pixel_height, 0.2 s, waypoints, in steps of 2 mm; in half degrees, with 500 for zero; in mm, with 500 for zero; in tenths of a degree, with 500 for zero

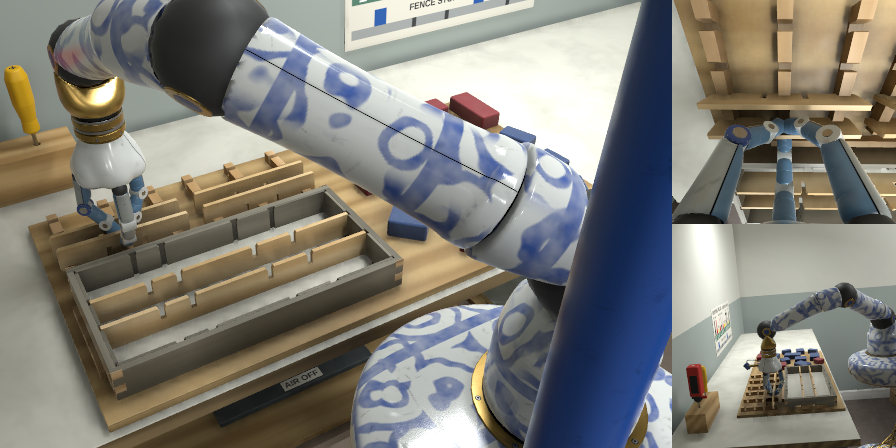R -283 577 748, -1 100 0, 100 1 1, 1, tips 0 -6 146, 6 3 144, -11 7 147. Base. Camera 1427, 0 60 80, 100 0 0

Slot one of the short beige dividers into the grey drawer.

R119219434500500500531t500525482i471484474m534479469 B500500500
